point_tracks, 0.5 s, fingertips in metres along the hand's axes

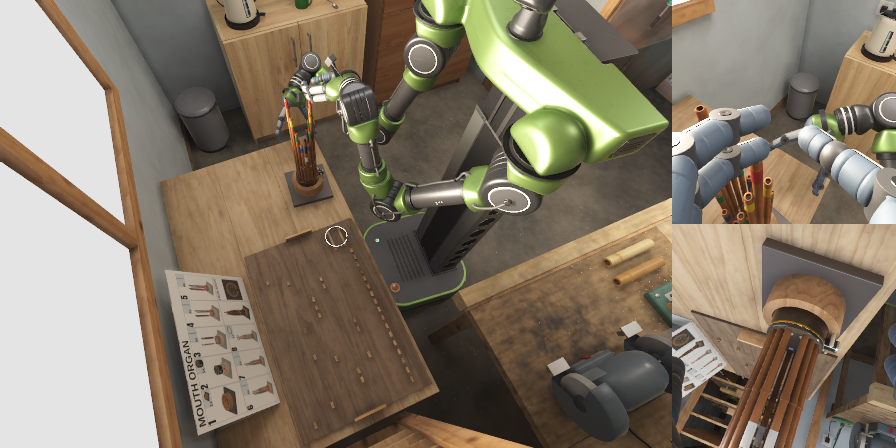R -150 -346 1260, 1 94 35, 82 -21 53, 126, tips 0 -76 146, 12 74 146, -12 74 147. L -66 -383 929, -72 -30 62, 61 -71 36, 18, tips 0 18 145, 12 -17 147, -12 -16 146. Base. Camera 1911, 0 -45 -90
0: (293.0, 95.6, 1.218)
1: (277.0, 131.4, 1.222)
2: (311.7, 128.8, 1.299)
3 thumb: (0.000, -0.076, 0.146)
4 index: (0.012, 0.074, 0.146)
5 middle: (-0.012, 0.074, 0.147)
10: (343.1, 85.6, 0.854)
11: (315.2, 79.5, 0.935)
12: (306.6, 87.3, 0.922)
13 thumb: (0.000, 0.018, 0.145)
14 index: (0.012, -0.017, 0.147)
15 middle: (-0.012, -0.016, 0.146)
base: (0.000, 0.000, 0.000)

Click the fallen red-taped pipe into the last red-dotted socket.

0: (293.0, 95.6, 1.218)
1: (276.9, 131.4, 1.222)
2: (311.6, 128.8, 1.299)
3 thumb: (0.000, -0.075, 0.146)
5 middle: (-0.012, 0.074, 0.146)
10: (342.7, 84.8, 0.852)
11: (315.0, 78.9, 0.934)
12: (306.2, 86.8, 0.920)
14 index: (0.012, -0.018, 0.147)
15 middle: (-0.012, -0.018, 0.147)
